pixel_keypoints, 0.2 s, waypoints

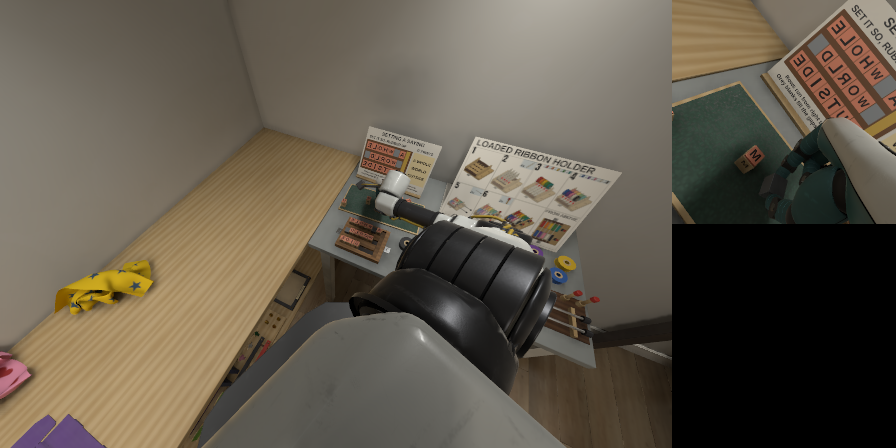R 170 -97 899, 1 56 83, 4 -82 56, 6, tips 15 31 124, 16 60 125, 7 44 67, -9 40 59, -21 40 53. Base. Head -44 55. Camera 737, 0 -57 -82

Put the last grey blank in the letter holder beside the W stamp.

R547429456542465465542461457t501516494i502485494m500500497r500500498l500501498 B500500500 E501500
